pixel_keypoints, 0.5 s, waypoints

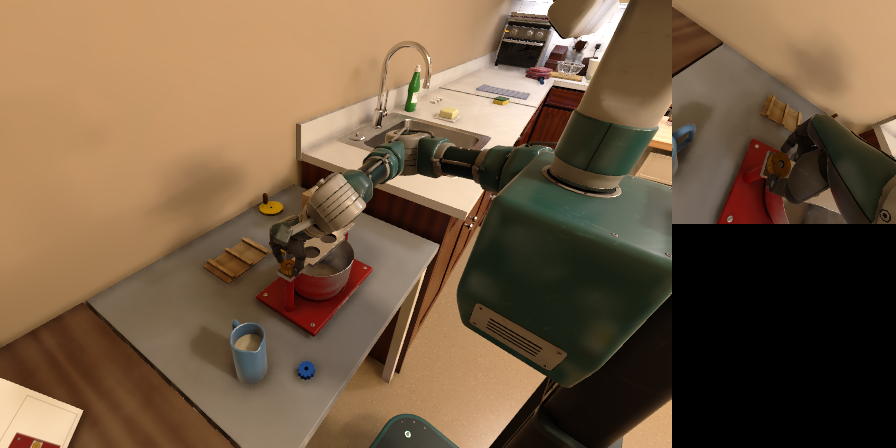R -102 84 687, -9 81 58, -74 -44 50, 22, tips 17 21 124, 15 71 125, 6 44 71, -10 42 61, -22 41 56. Base. Camera 627, 7 -81 -58

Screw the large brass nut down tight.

R451488501455562507448553495t483513500i517487500m500500500l500500500 B500500500
